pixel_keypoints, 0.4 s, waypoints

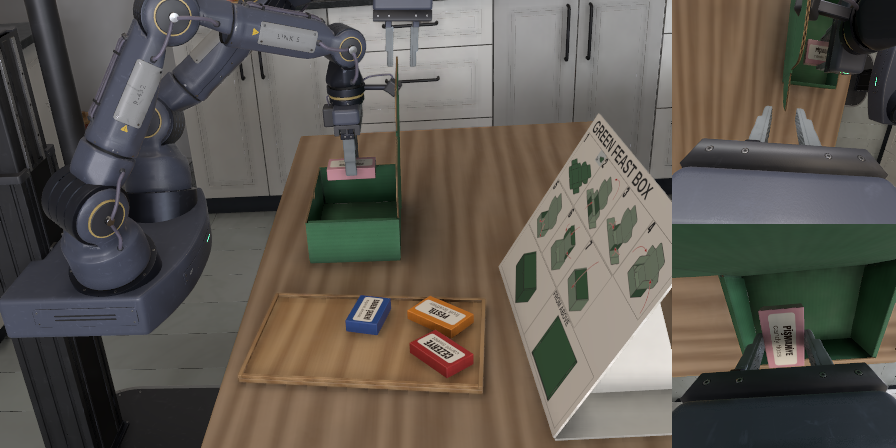R 30 -116 1522, 9 89 44, -7 45 -89, 54. L 126 -315 1560, 0 98 21, -100 -1 5, 32. Base. Camera 699, -8 -89 -45

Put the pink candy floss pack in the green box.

R512357516518434514516456518 L565159500 B500500500
